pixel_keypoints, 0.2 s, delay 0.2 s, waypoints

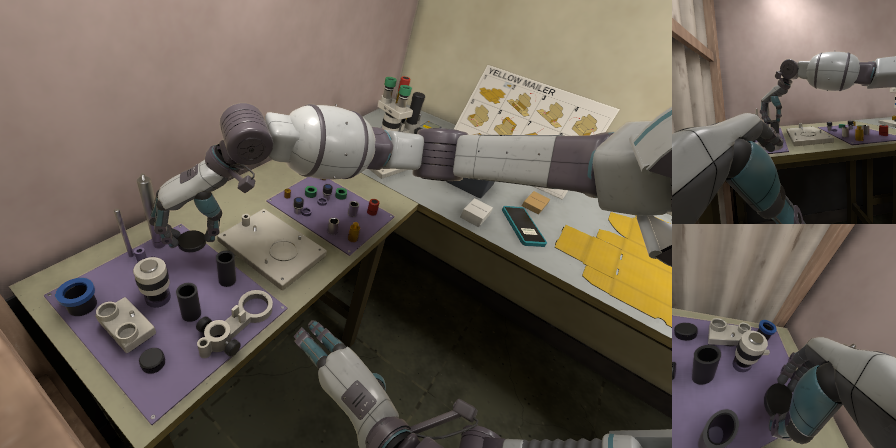R -298 23 777, -13 74 66, -97 2 -23, 48, tips 21 22 153, 34 91 155, 9 89 155. L 8 235 660, -15 10 98, 71 70 4, 119, tips 21 14 152, 30 -130 154, 6 -130 154. Base. Camera 636, 13 -75 -65

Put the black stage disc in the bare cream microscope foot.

R418425519431495515405496519t501511498i499493499m500494499 L517732500532741500475659500t500500500i500500500m500500500 B500501500
